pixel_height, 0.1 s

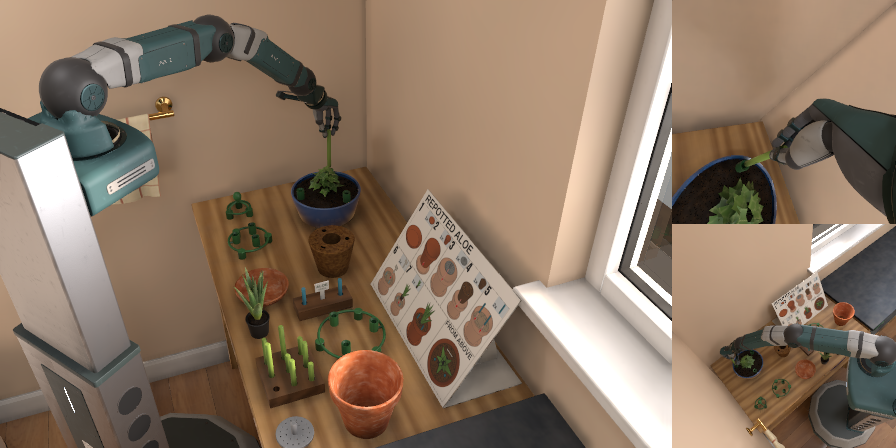R -57 931 1707, 2 100 0, 57 -1 82, 3, tips 16 36 125, 21 53 125, 4 56 126. Base. Camera 1164, -2 60 80, 100 3 0

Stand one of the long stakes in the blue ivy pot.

R326131231500499499497t499504499i500500500m500496499 B500500500
